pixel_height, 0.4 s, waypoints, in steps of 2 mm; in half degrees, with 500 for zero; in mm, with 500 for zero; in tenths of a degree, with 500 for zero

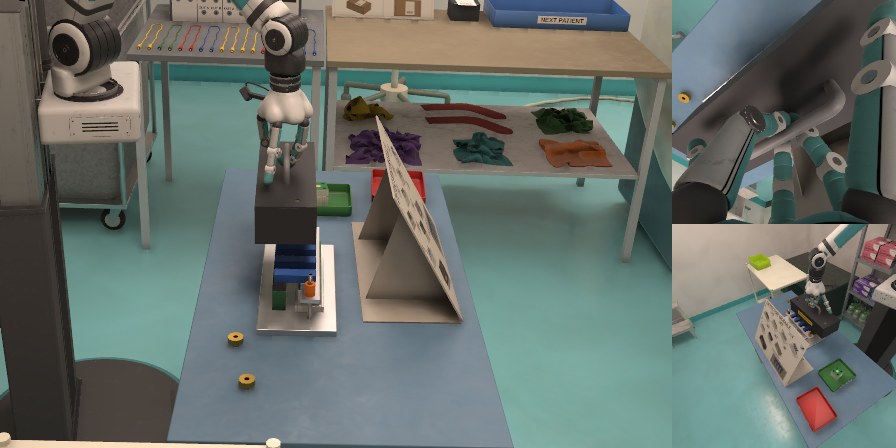R -70 735 1722, 2 100 0, 100 -2 2, 0, tips 0 -3 143, 100 -32 140, 6 5 147, -6 5 147, -96 -31 143. Base. Camera 1802, 2 45 89, 100 -4 0

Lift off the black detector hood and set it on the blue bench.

R271142534500500501531t500525478i494502503m481476475r520476475l496499497 B500500500
